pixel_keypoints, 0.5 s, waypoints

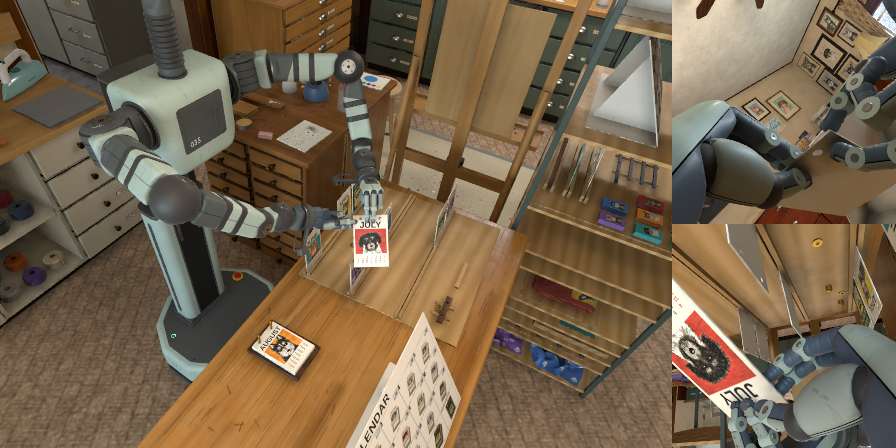R 45 -5 1122, 100 -2 -3, 3 3 100, 14, tips 12 26 104, 20 53 105, 6 53 105, -8 34 55. L 89 -13 1121, 6 99 -9, -11 9 99, 0, tips 13 -31 104, 21 -40 105, 6 -42 105, -9 -37 47. Base. Camera 1048, 4 -71 -71

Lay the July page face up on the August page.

R471497500517496504517496497t500504500i500498500m500495500r500499499 L530423500532492503534490497t505482493i496508497m499507496r500500500 B500500500
